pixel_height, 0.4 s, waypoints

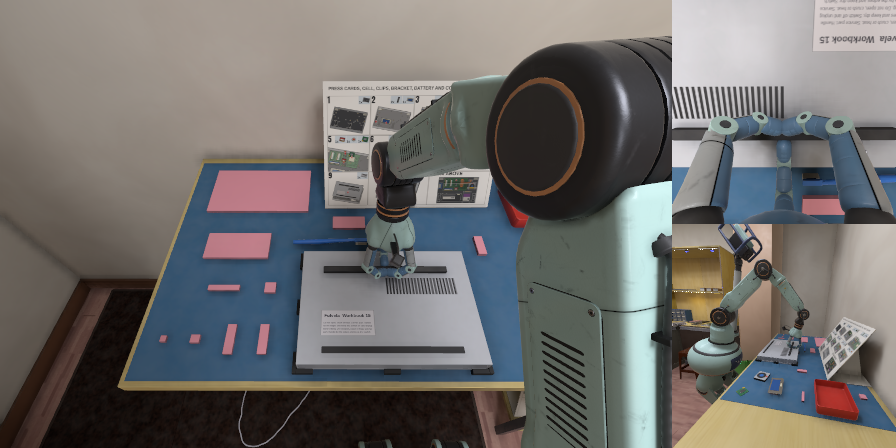R 103 607 345, 0 96 -28, -86 15 48, 8, tips 0 -9 133, 6 1 133, -19 11 133. Base. Head 0 52. Camera 648, 0 79 62, 100 0 0

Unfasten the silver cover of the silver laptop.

R384264046499500500492t500513490i484493485m518489487 B500500500
